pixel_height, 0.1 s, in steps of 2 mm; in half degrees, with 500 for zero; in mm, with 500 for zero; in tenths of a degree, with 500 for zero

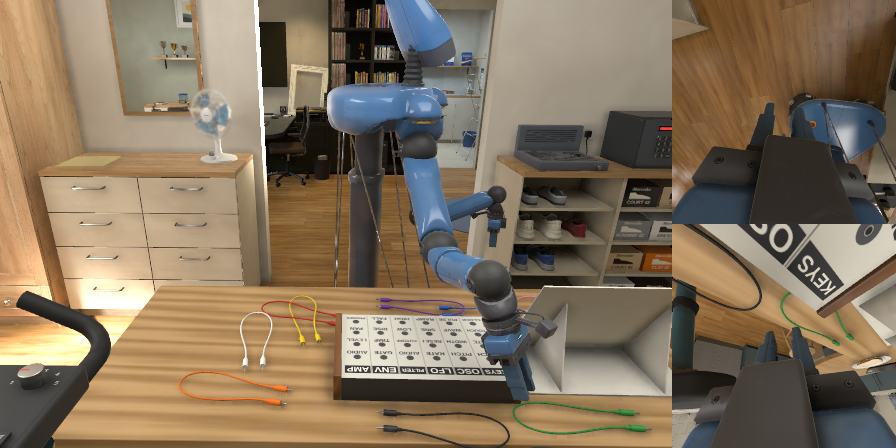R 362 586 674, 32 91 -27, 65 0 76, 24. L 683 728 1739, 10 99 11, -37 14 -92, 28. Base. Camera 1469, 0 35 94, 100 -1 0

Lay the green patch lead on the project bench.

R524390439500499500500 L492241370 B500500500
